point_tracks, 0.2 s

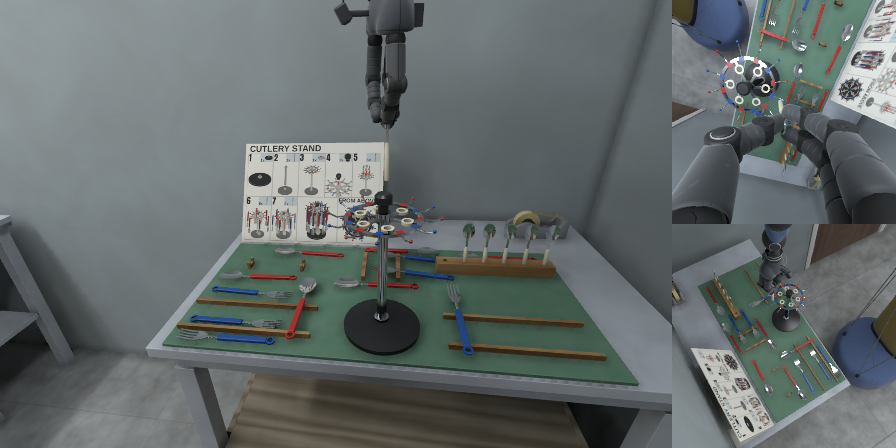R 86 -194 587, 2 88 47, -11 -46 88, 0, tips 0 -10 176, 15 7 178, -15 7 177. Base. Camera 504, -5 -89 -44
0: (388.9, 27.9, 0.530)
1: (386.9, 109.9, 0.578)
2: (384.1, 107.9, 0.595)
3: (0.000, -0.010, 0.176)
4: (0.015, 0.007, 0.178)
5: (-0.015, 0.007, 0.177)
base: (0.000, 0.000, 0.000)

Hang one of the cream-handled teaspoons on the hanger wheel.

0: (383.0, 31.8, 0.508)
1: (380.8, 117.0, 0.553)
2: (377.7, 114.9, 0.571)
3: (0.000, 0.002, 0.170)
4: (0.015, -0.002, 0.174)
5: (-0.015, -0.001, 0.174)
